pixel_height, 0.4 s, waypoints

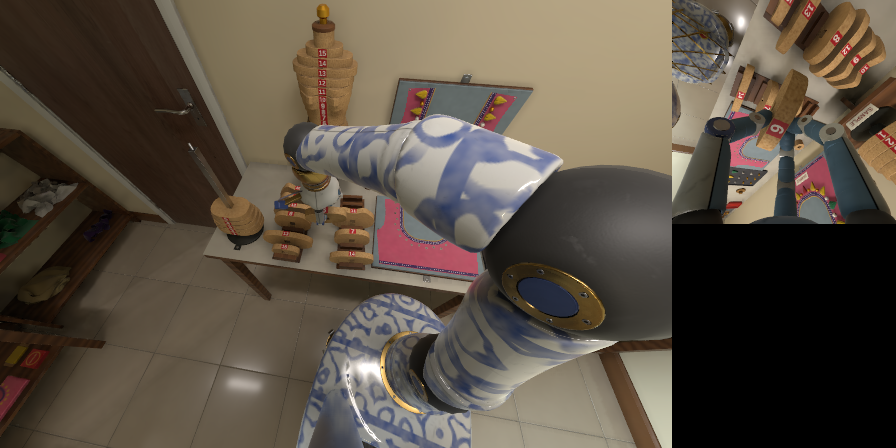R -31 480 355, 6 97 24, 7 -24 97, 11, tips 0 -23 147, 6 7 144, -5 8 142. Base. Camera 744, 0 84 53, 100 0 0

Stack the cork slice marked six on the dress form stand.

R294185335527501495496t499528485i489478487m516484485 B500500500
